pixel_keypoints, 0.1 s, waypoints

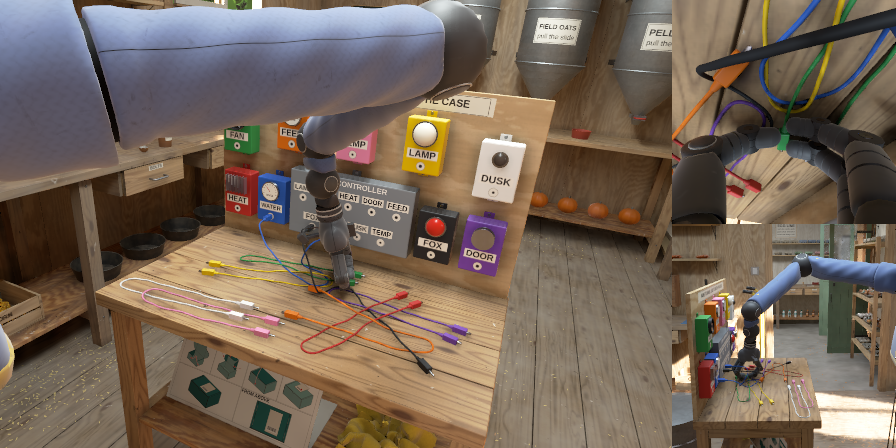R 23 144 1096, 20 90 38, -1 -38 92, 5, tips 0 -15 158, 15 12 158, -15 13 160. Base. Camera 542, 8 -93 -37

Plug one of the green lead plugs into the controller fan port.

R499523502508591504508585498t500517489i500489495m500484491 B500500500
